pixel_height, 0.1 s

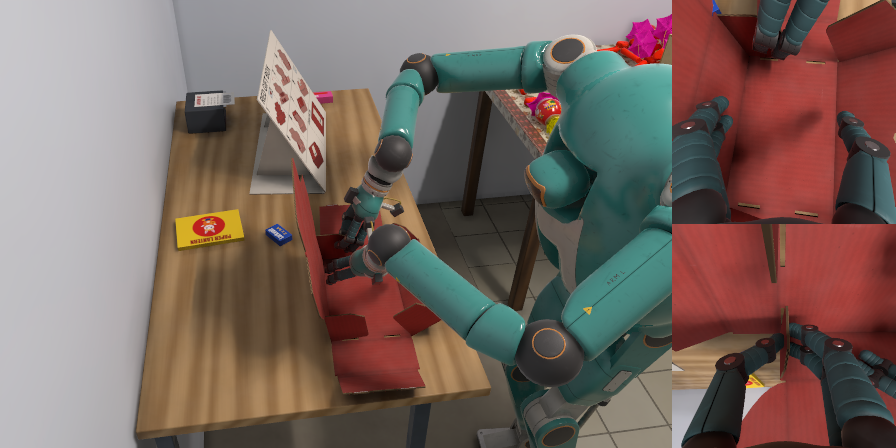R 13 860 1021, -42 91 -6, 16 0 -99, 0, tips 0 -6 145, 12 9 148, -12 7 146. L 52 856 918, -15 80 58, 99 7 16, 121, tips 0 70 147, 12 -68 148, -12 -67 148. Base. Camera 915, 0 62 78, 100 0 0

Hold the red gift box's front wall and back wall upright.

R342243048501500499500t500514494i500481491m500493498 L367267101510500502505t500504499i500495499m500494499 B500500500
